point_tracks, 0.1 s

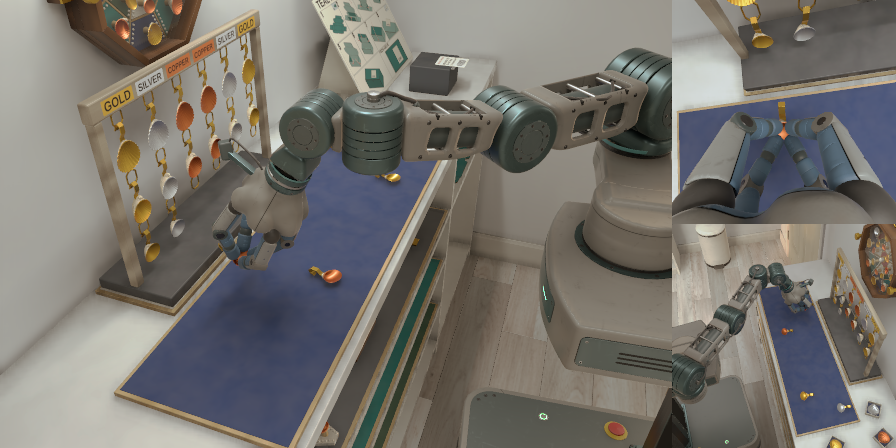R -138 42 896, -43 64 64, 88 14 45, 11, tips 0 -16 157, 15 0 156, 0 14 156, -15 0 157. Base. Camera 631, -2 -82 -57
0: (272.8, 198.2, 0.819)
1: (234.5, 249.6, 0.889)
2: (254.0, 252.0, 0.903)
3: (0.000, -0.016, 0.157)
4: (0.015, 0.000, 0.156)
5: (0.000, 0.014, 0.156)
6: (-0.015, 0.000, 0.157)
base: (0.000, 0.000, 0.000)

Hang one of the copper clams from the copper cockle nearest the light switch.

0: (271.7, 190.8, 0.831)
1: (234.0, 239.1, 0.904)
2: (246.2, 241.1, 0.913)
3: (0.000, -0.011, 0.154)
4: (0.009, 0.000, 0.153)
5: (0.000, 0.007, 0.153)
6: (-0.008, 0.000, 0.153)
